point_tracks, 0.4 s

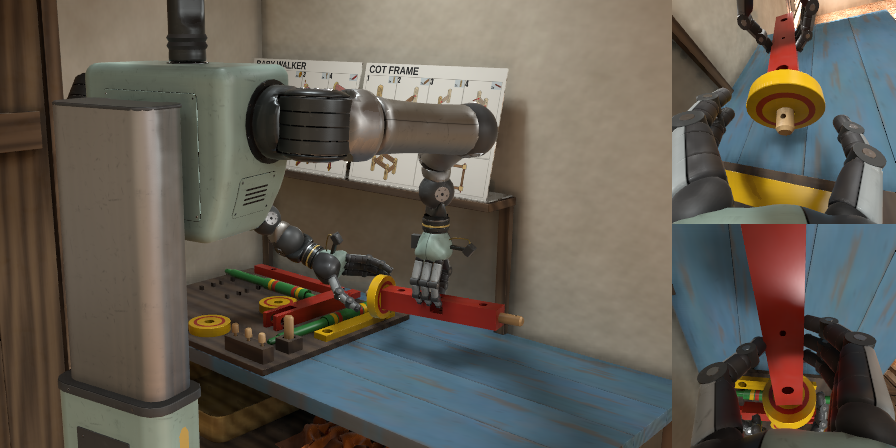R 219 156 1873, 1 97 23, -55 20 -81, 39, tips 0 -29 144, 23 28 147, 0 28 147, -23 28 147. L 78 152 1967, 82 47 -31, -54 48 -69, 116, tips 0 68 145, 23 -66 147, 0 -65 147, -23 -100 132. Base. Camera 731, 0 -97 -23
0: (434.7, 241.2, 1.845)
1: (440.0, 290.2, 1.897)
2: (427.8, 297.4, 1.849)
3: (0.000, -0.029, 0.144)
4: (0.023, 0.028, 0.147)
5: (0.000, 0.028, 0.147)
6: (-0.023, 0.028, 0.147)
10: (326.3, 263.3, 2.004)
11: (353.5, 304.7, 1.920)
12: (383.4, 273.3, 2.014)
13: (0.000, 0.068, 0.145)
14: (0.023, -0.066, 0.147)
15: (0.000, -0.065, 0.147)
16: (-0.023, -0.100, 0.132)
base: (0.000, 0.000, 0.000)

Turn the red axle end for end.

0: (434.3, 240.3, 1.845)
1: (438.1, 290.2, 1.891)
2: (428.9, 295.6, 1.855)
3: (0.000, -0.005, 0.137)
4: (0.023, 0.014, 0.143)
5: (0.000, 0.013, 0.143)
6: (-0.023, 0.014, 0.143)
10: (305.4, 249.7, 2.017)
11: (330.6, 291.8, 1.936)
12: (362.1, 260.5, 2.027)
13: (0.000, 0.069, 0.145)
14: (0.023, -0.065, 0.147)
15: (0.000, -0.066, 0.147)
16: (-0.023, -0.103, 0.129)
